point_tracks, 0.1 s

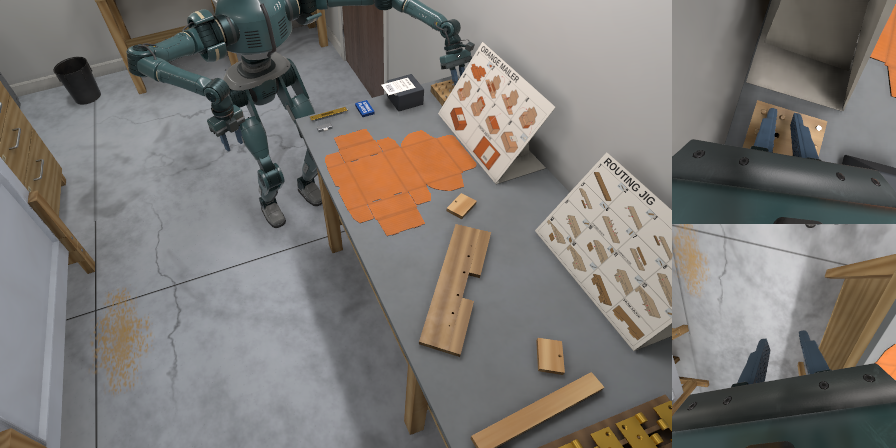R -348 -273 1625, 8 65 76, 73 -55 39, 41. L 484 -543 1863, 27 90 34, -92 35 -19, 20. Base. Camera 1176, -8 -65 -76
0: (223.4, 113.6, 1.534)
1: (225.1, 146.9, 1.613)
2: (239.7, 138.2, 1.637)
10: (453.6, 51.9, 1.822)
11: (454.8, 84.9, 1.859)
12: (463.8, 81.9, 1.866)
base: (0.000, 0.000, 0.000)

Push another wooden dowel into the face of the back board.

0: (223.4, 113.5, 1.534)
1: (225.1, 146.9, 1.613)
2: (239.7, 138.2, 1.637)
10: (453.4, 56.2, 1.835)
11: (454.6, 88.9, 1.872)
12: (463.5, 85.9, 1.880)
